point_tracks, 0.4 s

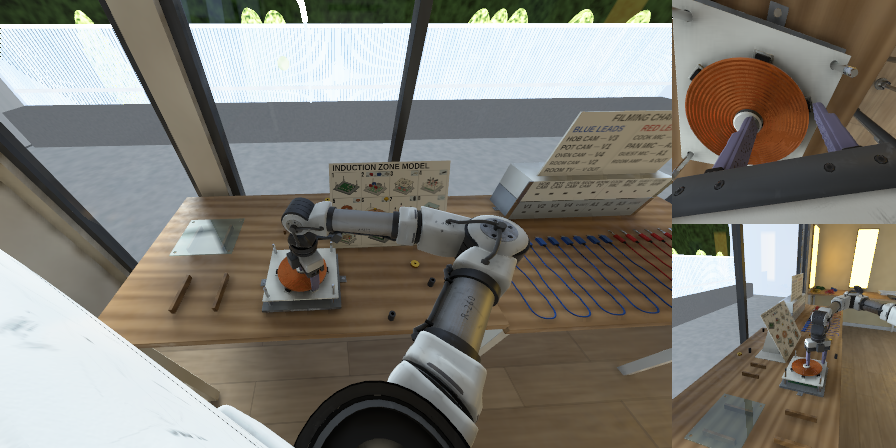R -78 148 641, 0 74 67, 54 56 -62, 68. Base. Camera 629, 0 -73 -68
0: (303.6, 246.8, 0.560)
1: (300.9, 264.5, 0.668)
2: (315.2, 286.2, 0.613)
base: (0.000, 0.000, 0.000)

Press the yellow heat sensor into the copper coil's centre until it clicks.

0: (305.3, 241.8, 0.546)
1: (304.6, 264.1, 0.645)
2: (314.2, 278.5, 0.609)
